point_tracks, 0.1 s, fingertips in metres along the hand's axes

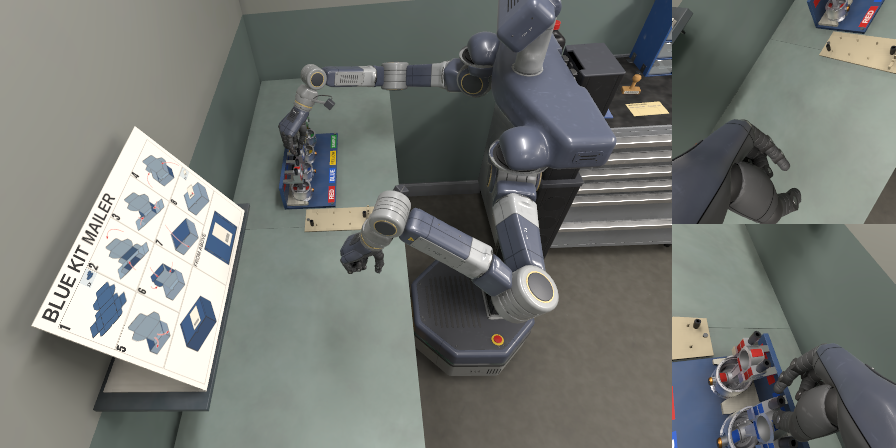R -127 -250 1415, 7 64 77, -73 56 -40, 6, tips 9 33 125, 22 64 126, 7 45 74, -9 41 65, -21 40 59. L 79 100 993, 32 69 65, 84 11 -53, 12, tips 15 -27 124, 15 -65 125, 7 -43 74, -10 -40 66, -22 -39 60. Base. Camera 1074, -9 -63 -77
0: (291.4, 118.2, 1.323)
1: (299.9, 146.1, 1.421)
2: (293.8, 149.9, 1.410)
3 thumb: (0.009, 0.033, 0.125)
4 index: (0.022, 0.064, 0.126)
5 middle: (0.007, 0.045, 0.074)
6 ring: (-0.009, 0.041, 0.065)
7 little: (-0.021, 0.040, 0.059)
10: (353.7, 231.4, 0.915)
11: (375.0, 267.1, 0.985)
12: (362.9, 264.8, 1.002)
13 thumb: (0.015, -0.027, 0.124)
14 index: (0.015, -0.065, 0.125)
15 middle: (0.007, -0.043, 0.074)
16 ring: (-0.010, -0.040, 0.066)
17 little: (-0.022, -0.039, 0.060)
base: (0.000, 0.000, 0.000)

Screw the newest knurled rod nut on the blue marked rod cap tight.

0: (291.4, 118.1, 1.324)
1: (299.2, 146.5, 1.420)
2: (294.5, 149.4, 1.412)
3 thumb: (0.003, 0.040, 0.125)
4 index: (0.027, 0.057, 0.126)
7 little: (-0.021, 0.040, 0.058)
10: (353.6, 231.4, 0.916)
11: (374.8, 267.0, 0.985)
12: (362.9, 264.8, 1.002)
14 index: (0.015, -0.066, 0.125)
15 middle: (0.006, -0.043, 0.074)
17 little: (-0.021, -0.039, 0.060)
